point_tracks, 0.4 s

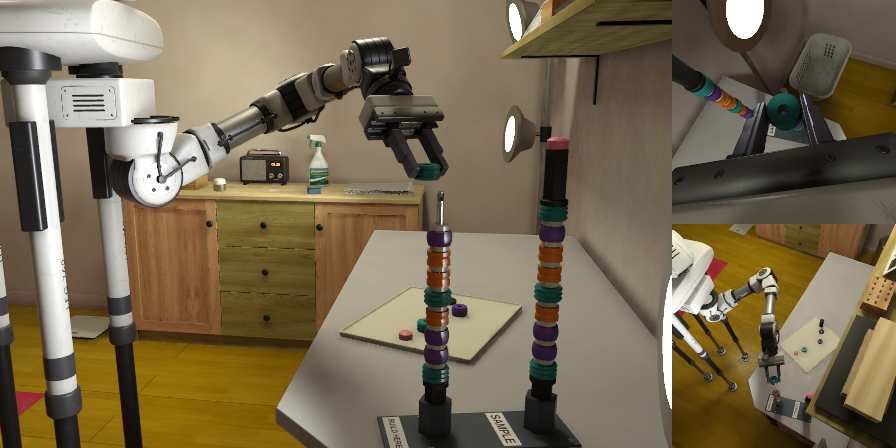R 125 -80 891, 31 80 -52, -91 9 -41, 37. Base. Camera 499, -1 -98 -21
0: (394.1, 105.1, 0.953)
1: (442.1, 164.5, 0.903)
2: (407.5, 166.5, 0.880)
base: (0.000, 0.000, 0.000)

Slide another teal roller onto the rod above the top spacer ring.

0: (406.6, 111.1, 0.923)
1: (454.1, 173.1, 0.871)
2: (424.9, 175.1, 0.851)
